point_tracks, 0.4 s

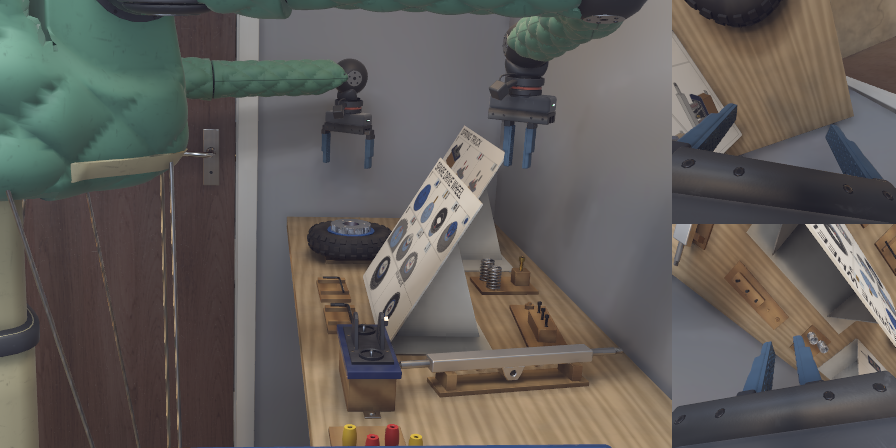R 332 -116 1667, -4 97 25, -87 -16 47, 24. L 27 -158 2280, -3 97 25, -85 -16 50, 110. Base. Camera 591, 3 -97 -25
0: (522.5, 93.5, 1.638)
1: (528.2, 160.9, 1.657)
2: (504.9, 157.9, 1.678)
10: (347.6, 111.7, 2.250)
11: (323.9, 156.5, 2.312)
12: (368.6, 162.9, 2.247)
base: (0.000, 0.000, 0.000)

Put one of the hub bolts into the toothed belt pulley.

0: (538.9, 145.4, 1.623)
1: (545.3, 212.2, 1.646)
2: (520.5, 209.7, 1.658)
10: (347.7, 111.6, 2.250)
11: (323.9, 156.4, 2.312)
12: (368.7, 162.7, 2.247)
